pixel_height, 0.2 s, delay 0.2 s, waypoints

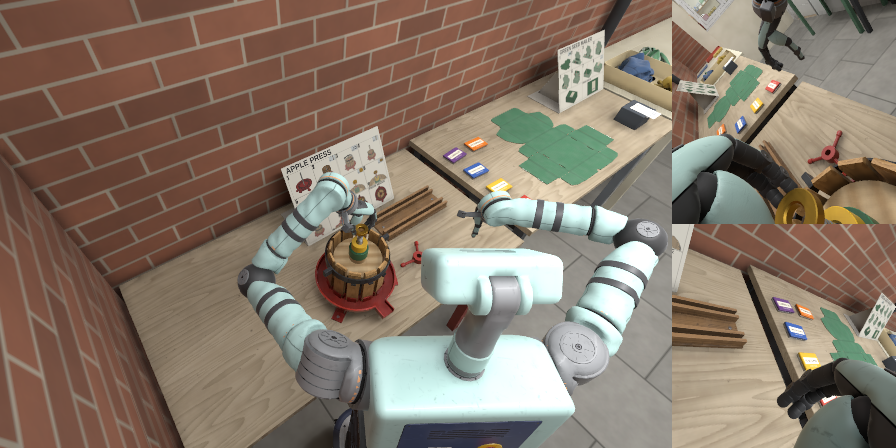R 446 848 722, 0 100 0, 35 0 94, 59, tips 13 3 104, 18 75 105, 4 75 105. L 96 792 656, 0 100 0, -85 0 -52, 33, tips 13 -15 104, 18 -61 105, 3 -60 105. Base. Camera 1092, 2 76 65, 100 -3 0

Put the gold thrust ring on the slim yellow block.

R475224244500500500501t500500500i500500500m500500500 L360229292500500500485t501486497i499509498m500505499 B500500500
